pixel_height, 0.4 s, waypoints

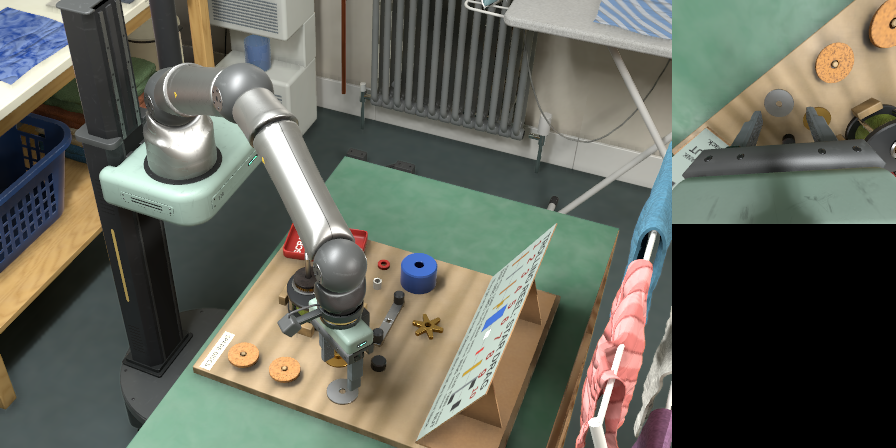R -1 1121 953, 0 100 0, -56 0 83, 63. Camera 1190, -1 65 76, 100 1 0

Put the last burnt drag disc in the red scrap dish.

R320275170
